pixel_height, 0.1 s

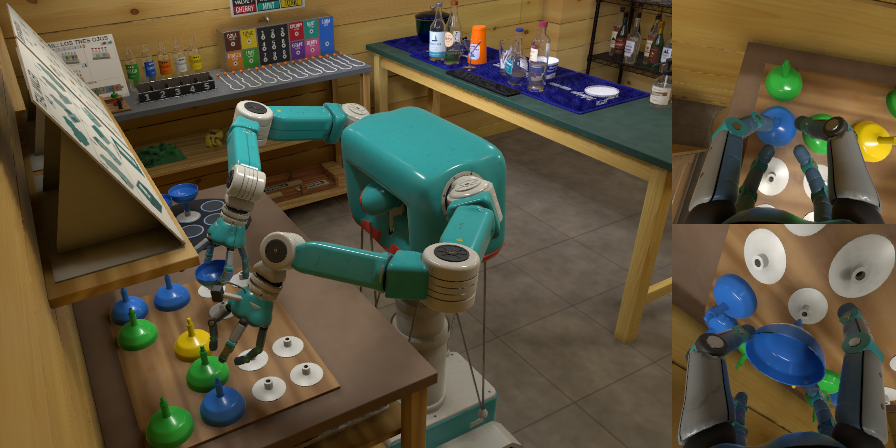R -304 749 1125, -41 89 -20, 46 1 -89, 76, tips 0 -48 123, 76 0 121, 0 41 123, -76 0 122. L -233 742 852, -53 78 -32, -85 -48 23, 36, tips 0 25 123, 25 0 123, 0 -24 123, -25 0 123. Base. Camera 871, -2 49 87, 100 5 0

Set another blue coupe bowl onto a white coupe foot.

R214271122500500502485t500509499i500500500m500485497r500500499 L225356125491506497501t500500500i499500500m500500499r500500500 B500500500
